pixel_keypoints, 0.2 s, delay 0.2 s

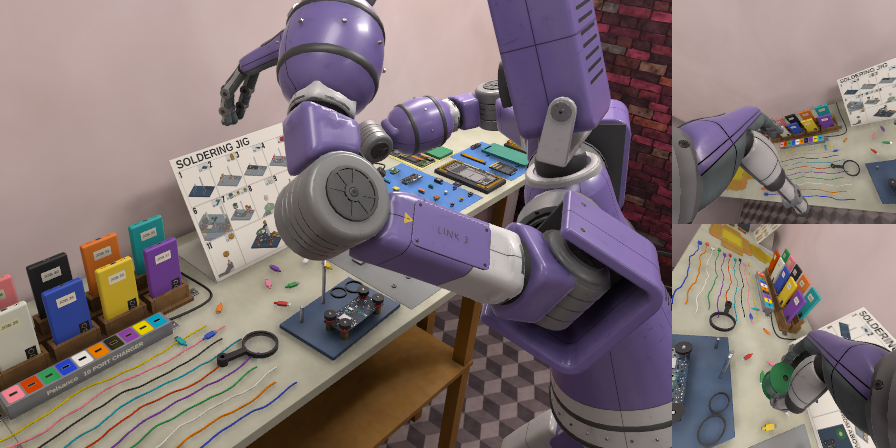R -29 8 1386, -2 85 52, -99 7 -15, 33, tips 15 22 124, 23 71 125, 6 70 125, -10 43 56. L -87 -148 886, -3 85 52, 94 20 -27, 96, tips 15 12 123, 21 -106 124, 4 -106 125, -13 -107 122. Base. Camera 877, 3 -85 -52

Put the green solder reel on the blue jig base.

R472461432480536435462538435t501511498i499493499m500496498r500499500 L435214500 B500500500
